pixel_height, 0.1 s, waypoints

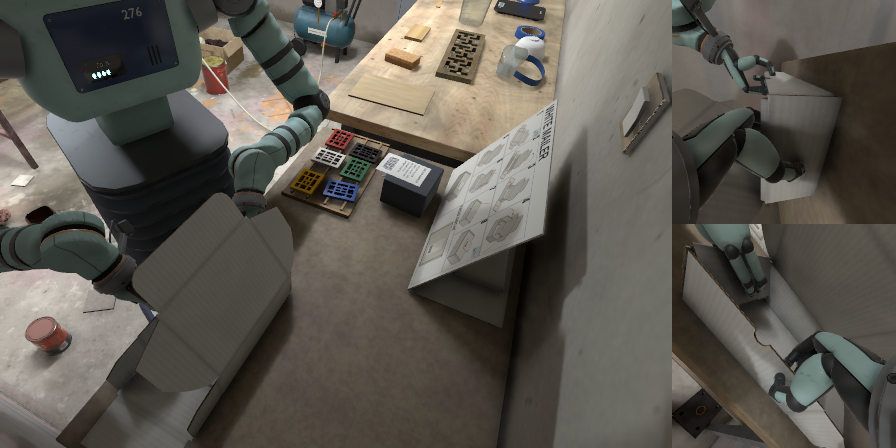R -253 619 319, -1 100 1, 94 2 -34, 0, tips 15 29 90, 17 41 90, 5 40 54. L -124 620 422, 44 76 -48, 56 19 81, 36, tips 13 -16 104, 18 -66 105, 4 -62 105. Base. Camera 665, 4 75 66, 100 -6 0

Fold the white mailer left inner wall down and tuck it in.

R172317038500500500500t503522485i504483485m500500500 L254270042500500500496t500496500i499501500m500500500
